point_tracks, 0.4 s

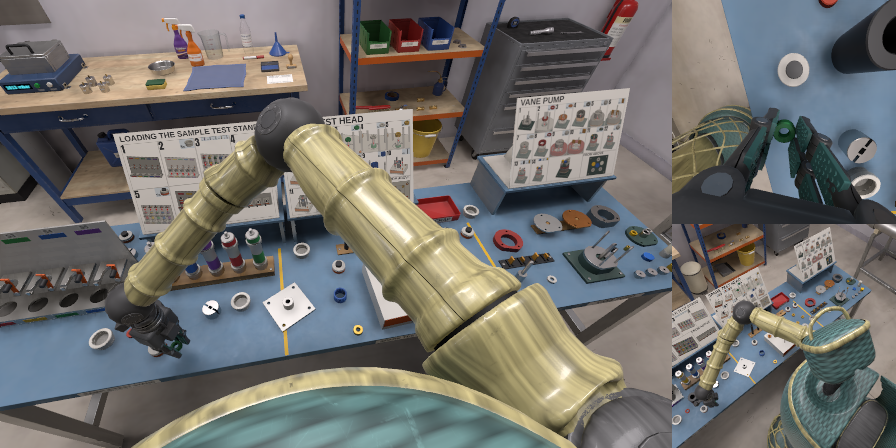R -420 314 813, 0 66 75, 29 -72 63, 24. Head -16 48. Camera 886, 0 -67 -74
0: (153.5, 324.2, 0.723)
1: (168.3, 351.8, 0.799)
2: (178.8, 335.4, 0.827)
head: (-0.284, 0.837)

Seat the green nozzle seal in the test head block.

0: (175.7, 302.1, 0.690)
1: (190.1, 331.7, 0.768)
2: (198.2, 318.7, 0.791)
